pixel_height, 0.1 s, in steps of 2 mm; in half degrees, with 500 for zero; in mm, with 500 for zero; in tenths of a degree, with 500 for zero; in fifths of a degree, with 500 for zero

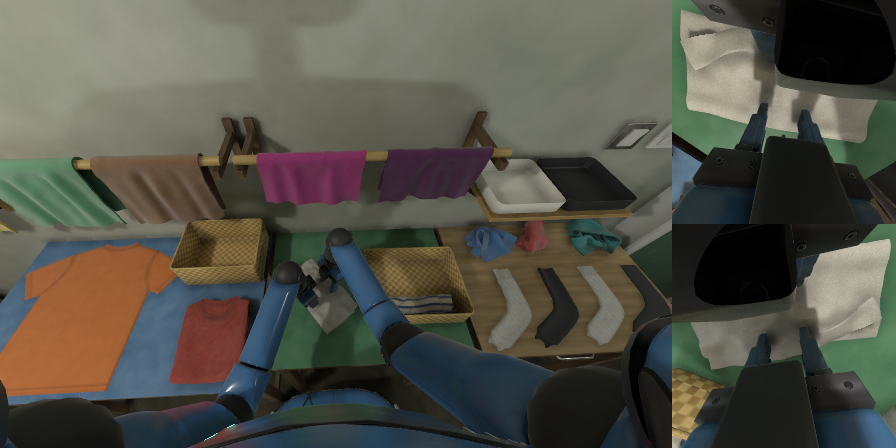R -25 827 394, -16 98 -13, -63 0 77, 43. L -88 828 343, 16 98 13, 63 0 -78, 45. Base. Head -3 52. Camera 1624, 0 78 62, 100 0 0

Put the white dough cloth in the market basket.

R328283398500500500493 L309297397500500500491 B500500500
